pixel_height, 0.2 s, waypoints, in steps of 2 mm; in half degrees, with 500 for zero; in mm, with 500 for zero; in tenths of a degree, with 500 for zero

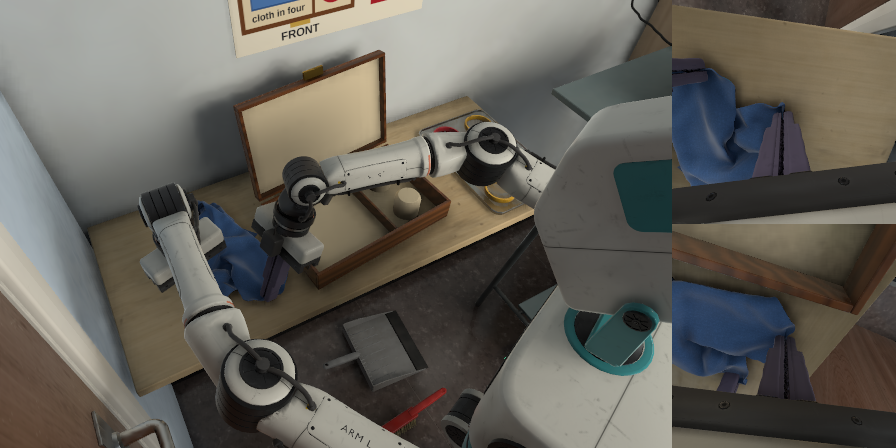R -108 816 506, -27 94 -20, 68 4 -73, 2. L -231 818 496, 2 100 3, -71 3 -70, 2. Base. Camera 1652, 2 77 64, 100 -2 0

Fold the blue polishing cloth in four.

R268292417500500499501 L204296415499500499499 B500500500
